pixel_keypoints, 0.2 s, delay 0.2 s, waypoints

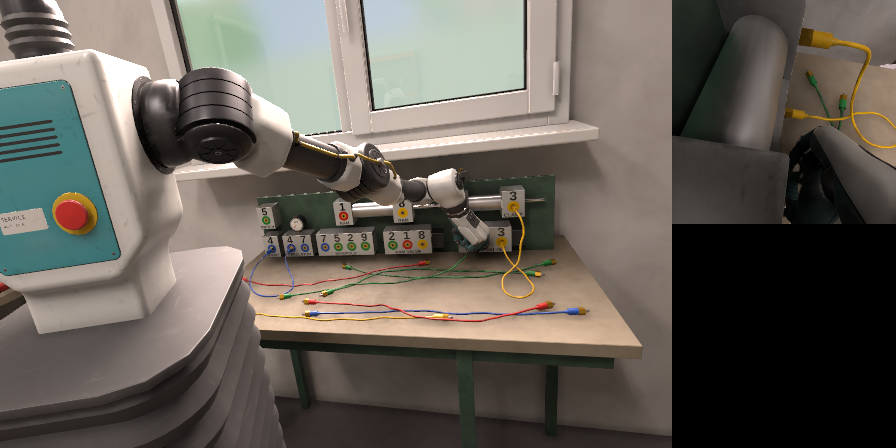R 371 67 1097, -2 67 74, 84 41 -35, 0, tips 9 40 104, 18 59 108, 7 45 62, -10 43 56, -22 42 51. Base. Camera 478, -14 -95 -29

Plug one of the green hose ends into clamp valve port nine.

R643492497625530500631535503t513523482i507470478m500500500r500499500l500500500 B500500501
